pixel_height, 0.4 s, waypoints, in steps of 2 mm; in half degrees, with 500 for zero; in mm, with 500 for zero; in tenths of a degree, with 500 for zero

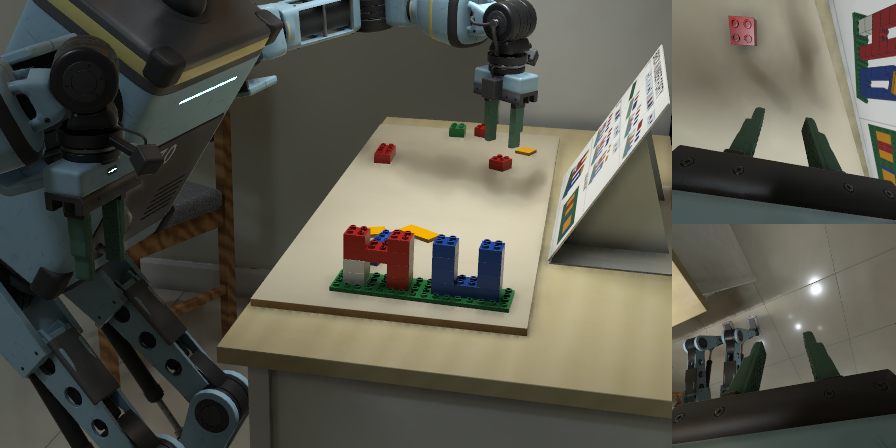R -258 465 1089, 0 100 1, -39 0 -92, 46. L 299 550 1846, 0 100 0, 62 0 -78, 46. Base. Camera 1436, 0 36 93, 100 0 0

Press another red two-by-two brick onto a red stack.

R099258485 L501141423500480500500 B500500500
